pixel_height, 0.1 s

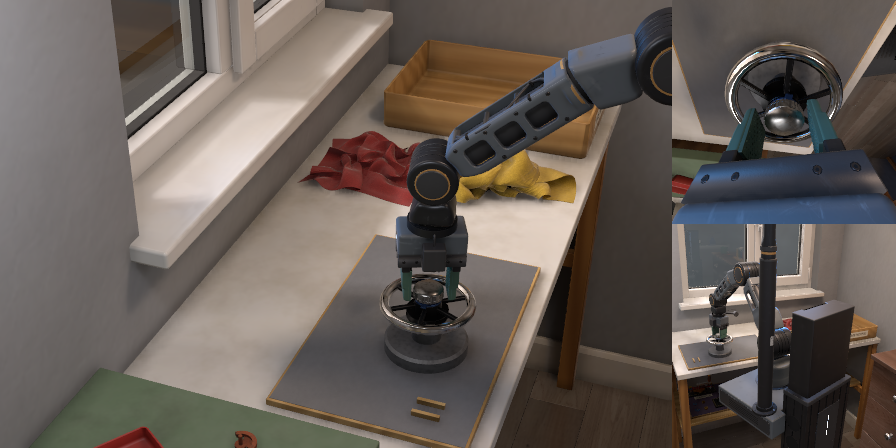R 127 896 1268, 0 100 0, 100 0 2, 52. Base. Camera 1018, 0 53 85, 100 1 0

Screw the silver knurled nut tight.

R428285122500445499500 B500500500
